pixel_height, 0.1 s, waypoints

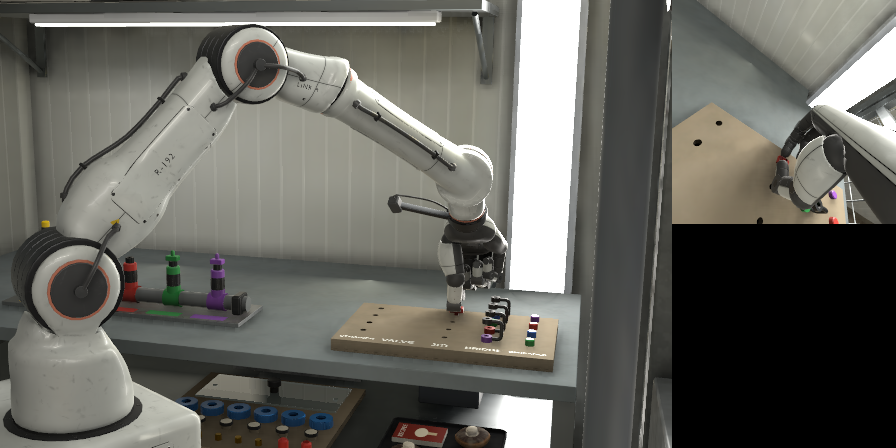R 216 443 1501, -1 100 0, 27 1 96, 0, tips 24 49 155, 26 79 157, 9 63 93, -14 58 83, -31 58 75. Base. Camera 472, 0 19 98, 100 -1 0

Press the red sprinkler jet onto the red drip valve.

R448296052500500500501t501510495i502491495m500501498r499502497l500501498 B500500500
